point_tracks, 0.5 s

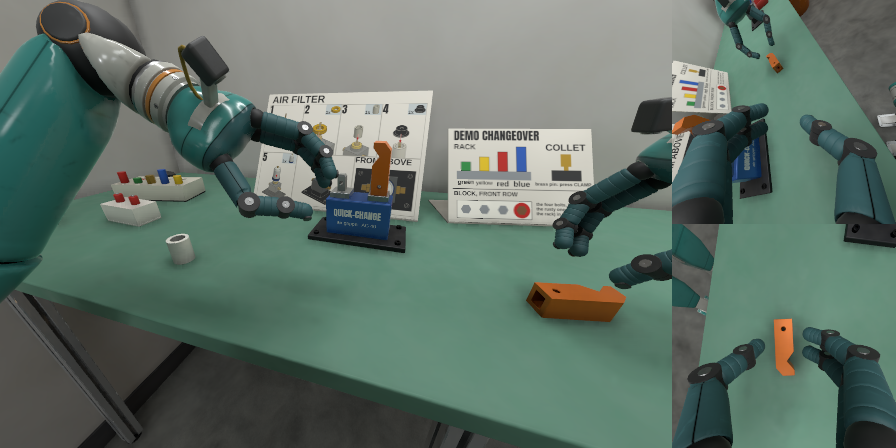R 282 33 242, -42 80 43, 9 -43 90, 41, tips 0 -30 145, 12 28 146, -12 28 146. L -27 -38 250, 84 53 15, -42 80 -43, 35, tips 0 27 145, 12 -25 146, -12 -26 147. Base. Head 30 26. Camera 215, 0 -90 -43
0: (728.6, 148.3, 0.191)
1: (629.4, 272.1, 0.215)
2: (573.7, 239.7, 0.270)
3: (0.000, -0.030, 0.145)
4: (0.012, 0.028, 0.146)
5: (-0.012, 0.028, 0.146)
10: (210.1, 124.3, 0.232)
11: (298.1, 207.9, 0.239)
12: (321.5, 171.4, 0.262)
13: (0.000, 0.027, 0.145)
14: (0.012, -0.025, 0.146)
15: (-0.012, -0.026, 0.147)
base: (0.000, 0.000, 0.000)
head: (0.525, 0.449)

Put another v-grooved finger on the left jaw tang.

0: (728.9, 148.3, 0.191)
1: (629.7, 272.2, 0.215)
2: (573.8, 239.7, 0.270)
3: (0.000, -0.029, 0.145)
4: (0.012, 0.029, 0.147)
5: (-0.012, 0.029, 0.147)
10: (215.3, 95.0, 0.236)
11: (312.8, 155.0, 0.224)
12: (328.1, 132.9, 0.261)
15: (-0.012, -0.025, 0.146)
